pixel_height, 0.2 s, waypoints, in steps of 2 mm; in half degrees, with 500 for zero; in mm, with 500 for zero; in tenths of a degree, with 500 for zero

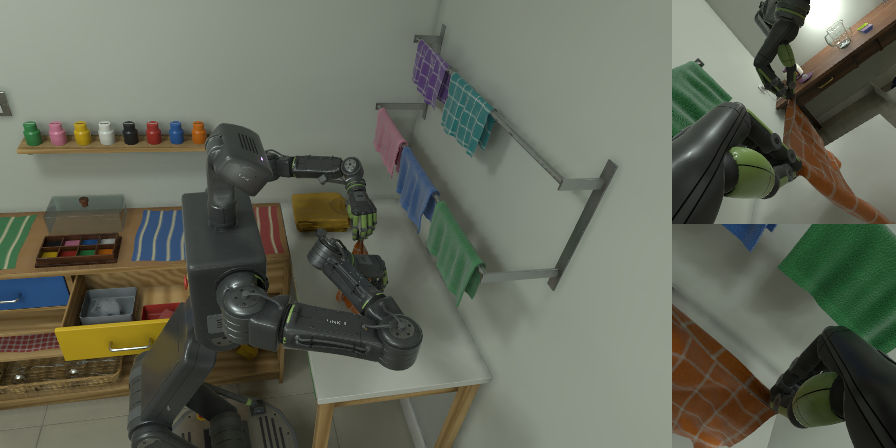R 193 931 969, 30 95 10, 89 -32 31, 0, tips 13 37 125, 18 46 124, 4 47 125, -13 47 122, -28 49 109. L 155 935 1177, 9 89 -44, -20 45 87, 0, tips 14 -44 124, 23 -47 125, 4 -51 127, -13 -47 122, -27 -49 109. Base. Camera 1383, 6 60 79, 100 -10 0

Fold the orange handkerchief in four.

R378287231500500498500t505525490i501489496m501494497r500501500l500500500 L361238229498500500500t503479491i497510495m501510495r500500500l500500500 B500500500
